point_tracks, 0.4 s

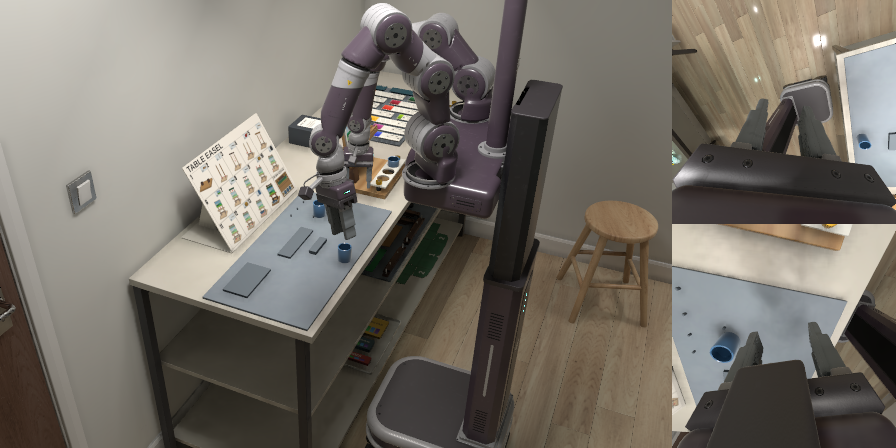R 71 -134 2358, 0 83 56, 100 3 -4, 60. L 17 16 1685, 19 90 38, -57 -21 79, 40. Base. Camera 2112, 0 -83 -56
0: (357.4, 149.6, 2.291)
1: (344.4, 181.8, 2.360)
2: (369.0, 182.4, 2.357)
10: (332.5, 182.2, 1.639)
11: (335.1, 227.0, 1.709)
12: (350.0, 232.7, 1.662)
base: (0.000, 0.000, 0.000)

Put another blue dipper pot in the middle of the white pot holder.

0: (330.2, 156.7, 2.273)
1: (317.6, 189.6, 2.338)
2: (342.3, 188.9, 2.342)
10: (332.2, 182.4, 1.640)
11: (334.9, 227.1, 1.709)
12: (349.8, 232.8, 1.662)
